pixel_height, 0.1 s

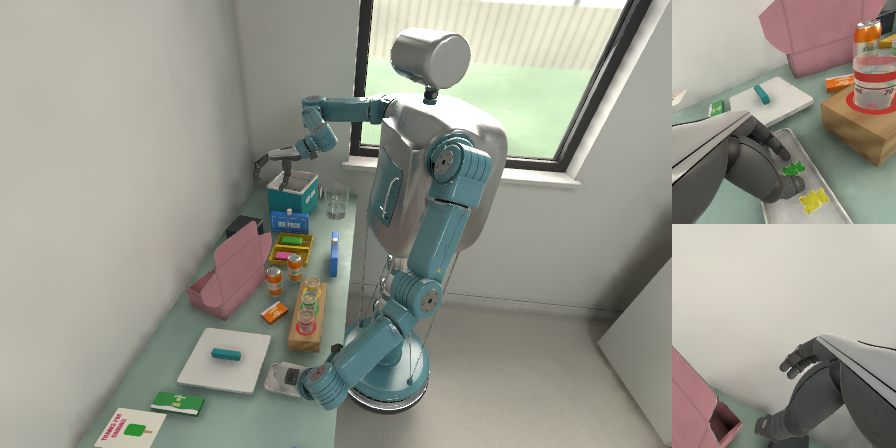R -192 462 890, -36 90 -25, -93 -33 17, 66, tips 15 6 124, 21 88 125, 4 87 126. L -73 818 450, 8 91 40, 98 0 -21, 14, tips 16 -26 125, 15 -67 125, 7 -43 74. Base. Camera 837, 2 57 82, 100 -4 0

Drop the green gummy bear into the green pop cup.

R269181375500500500501t500500500i500500500m500500500 L295376016500500500491t499493500i500504500m500500500 B500500500
